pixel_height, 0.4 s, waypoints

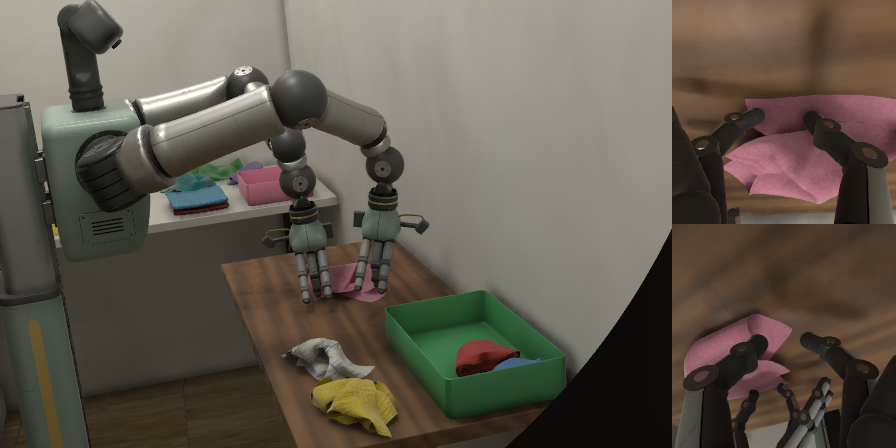R 30 628 1786, -13 99 3, -22 0 -97, 29, tips 0 -24 145, 23 103 129, 0 23 146, -23 103 129. L -104 663 1858, 7 100 0, -5 0 100, 35, tips 0 27 145, 23 -101 131, 0 -26 147, -23 -102 129. Base. Camera 686, -3 27 96, 100 9 0

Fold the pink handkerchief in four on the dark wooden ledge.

R378274058500500500501t500500500i500500501m500499500r500501500 L316286018500500500501t500500500i500499499m500500500r500500500 B500500500
